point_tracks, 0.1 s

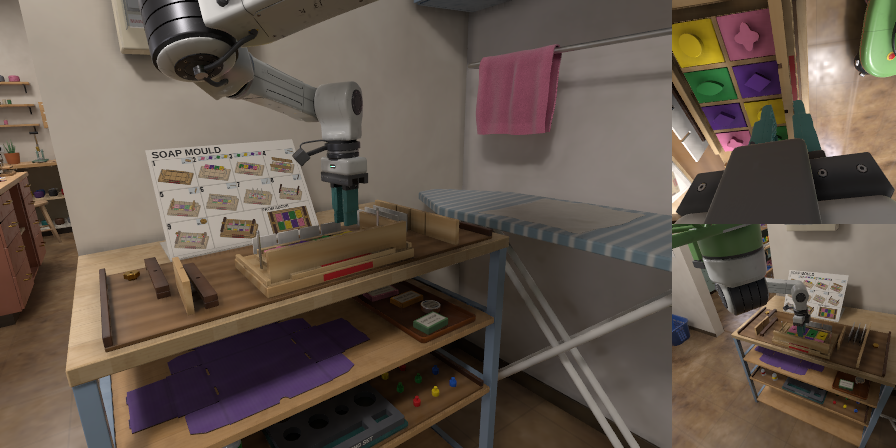R 20 -13 797, 5 96 27, 57 19 -80, 23. Base. Camera 1162, -5 -96 -26
0: (342.0, 157.5, 0.765)
1: (338.7, 214.8, 0.814)
2: (351.0, 218.6, 0.780)
base: (0.000, 0.000, 0.000)

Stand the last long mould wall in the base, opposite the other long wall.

0: (355.5, 148.7, 0.795)
1: (349.3, 204.6, 0.843)
2: (366.1, 207.3, 0.812)
